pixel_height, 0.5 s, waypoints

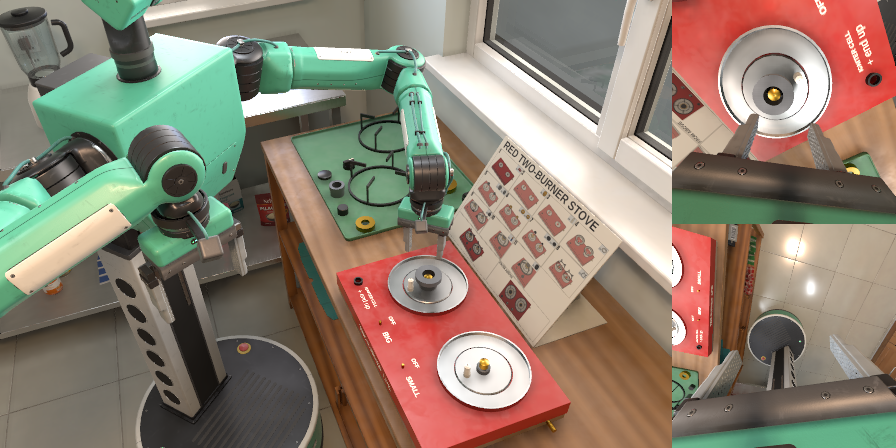R -214 574 549, 0 100 1, -73 0 -69, 110. L 146 895 951, 0 100 0, -92 0 40, 62. Base. Camera 1055, -4 65 76, 100 6 0

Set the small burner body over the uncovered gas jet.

R203286482500500500500 L389205148500500500500 B500500500
